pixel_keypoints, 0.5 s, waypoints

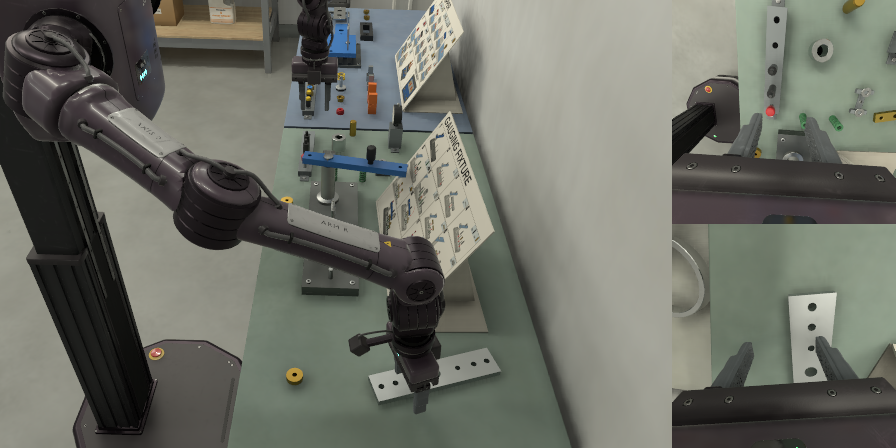R 127 278 991, 6 75 66, -29 -61 73, 72. L -54 -305 1479, -2 77 64, 100 3 0, 50. Base. Camera 1754, 3 -77 -64

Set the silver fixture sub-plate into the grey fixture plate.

R577673505585772504564706504 L480256505494323504467321504 B552552495
